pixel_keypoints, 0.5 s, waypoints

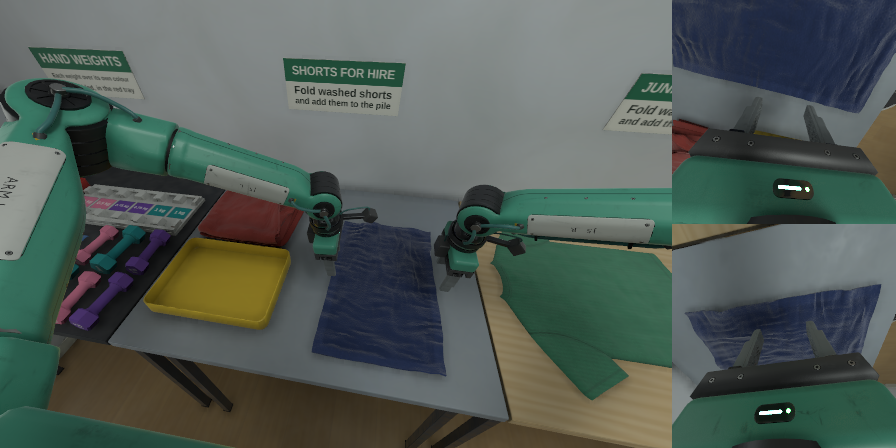R 252 114 642, -3 66 75, -15 74 -66, 64. L -6 85 673, 9 67 74, -14 74 -65, 62. Base. Head 9 43. Camera 1452, 0 -73 -69

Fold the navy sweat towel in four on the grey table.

R624513526603541520607585520 L493491526495564515501521523 B500499500
